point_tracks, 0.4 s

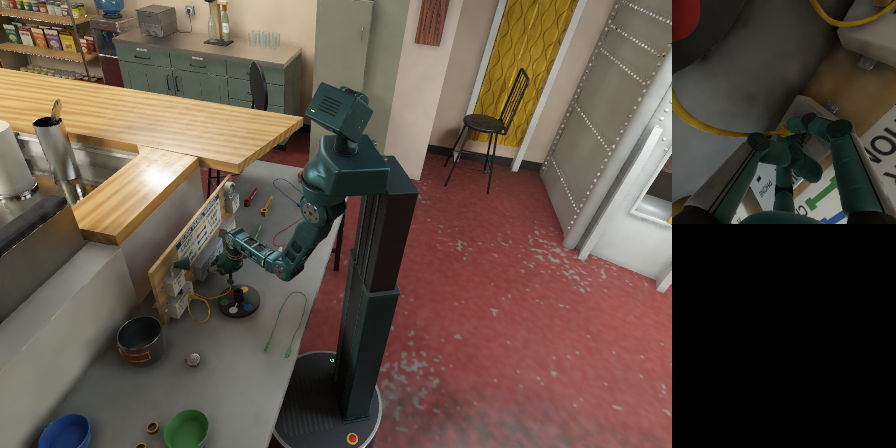R -511 199 1692, -76 42 49, -61 -71 -34, 20, tips 0 29 103, 11 6 147, -12 7 147. Base. Camera 1269, 8 -79 -61
0: (229.8, 260.0, 1.634)
1: (214.8, 274.3, 1.699)
2: (207.8, 267.7, 1.686)
3: (0.000, 0.029, 0.103)
4: (0.011, 0.006, 0.147)
5: (-0.012, 0.007, 0.147)
base: (0.000, 0.000, 0.000)

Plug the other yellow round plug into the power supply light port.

0: (229.2, 259.9, 1.633)
1: (214.7, 274.7, 1.700)
2: (206.6, 267.1, 1.683)
3: (0.000, 0.028, 0.103)
4: (0.018, 0.010, 0.146)
5: (-0.019, 0.011, 0.147)
